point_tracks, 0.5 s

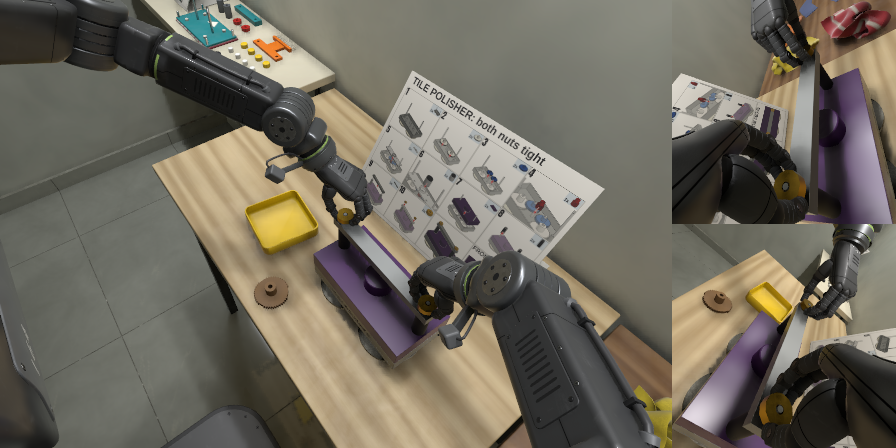R 140 121 613, 1 63 77, -47 -68 56, 21, tips 12 23 104, 21 57 105, 6 57 105, -8 34 54, -18 33 48. L 15 -15 720, -1 62 79, -94 -28 21, 21, tips 14 -23 104, 20 -57 104, 6 -58 104, -8 -34 54, -18 -33 48. Base. Camera 724, 0 -62 -79
0: (443.4, 258.0, 0.520)
1: (436.3, 314.1, 0.601)
2: (419.9, 292.5, 0.625)
3: (0.012, 0.023, 0.104)
4: (0.021, 0.057, 0.105)
5: (0.006, 0.057, 0.105)
6: (-0.008, 0.034, 0.054)
7: (-0.018, 0.033, 0.048)
10: (345.3, 164.9, 0.625)
11: (332.5, 211.1, 0.724)
12: (354.5, 217.5, 0.716)
13: (0.014, -0.023, 0.104)
14: (0.020, -0.057, 0.104)
15: (0.006, -0.058, 0.104)
16: (-0.008, -0.034, 0.054)
17: (-0.018, -0.033, 0.048)
base: (0.000, 0.000, 0.000)

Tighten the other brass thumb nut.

0: (444.3, 258.6, 0.518)
1: (423.7, 309.6, 0.605)
2: (430.5, 295.1, 0.620)
3: (0.015, 0.033, 0.102)
4: (0.019, 0.051, 0.104)
5: (0.005, 0.053, 0.104)
6: (-0.008, 0.034, 0.050)
7: (-0.018, 0.034, 0.045)
10: (346.2, 164.3, 0.626)
11: (341.2, 209.1, 0.727)
12: (348.3, 218.9, 0.713)
13: (0.014, -0.044, 0.097)
14: (0.018, -0.046, 0.103)
15: (0.005, -0.046, 0.101)
16: (-0.008, -0.034, 0.051)
17: (-0.017, -0.033, 0.045)
